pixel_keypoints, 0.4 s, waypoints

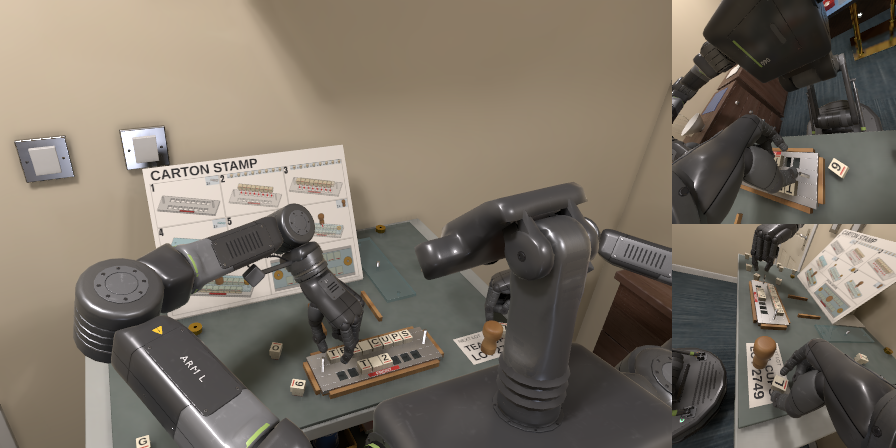R 327 198 1027, -13 96 25, -98 -16 11, 15, tips 15 26 124, 15 68 126, 6 44 74, -10 40 66, -22 39 60. L -3 214 883, 0 87 50, -81 -29 51, 16, tips 15 -25 125, 15 -69 126, 7 -45 69, -10 -40 61, -22 -39 56. Base. Camera 723, 4 -85 -52

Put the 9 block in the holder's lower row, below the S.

R678564500t500500500i500500500m500500500r500500500l500500500 L460621479452703476474707490t499500500i500500500m500500503r500501504l500500503 B500500500
